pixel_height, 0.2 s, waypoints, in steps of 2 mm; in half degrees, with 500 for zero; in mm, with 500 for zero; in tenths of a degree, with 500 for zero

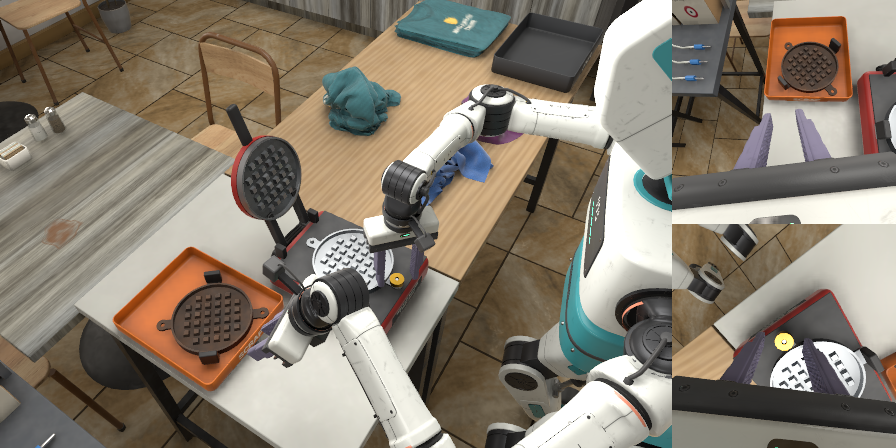R 87 869 644, 0 100 1, -97 0 -23, 60. L -155 787 454, -53 82 22, 39 0 92, 37. Base. Camera 1770, -3 74 67, 100 4 0

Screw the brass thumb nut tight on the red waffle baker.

R406255472498493514500 L263340491501501500500 B500500500
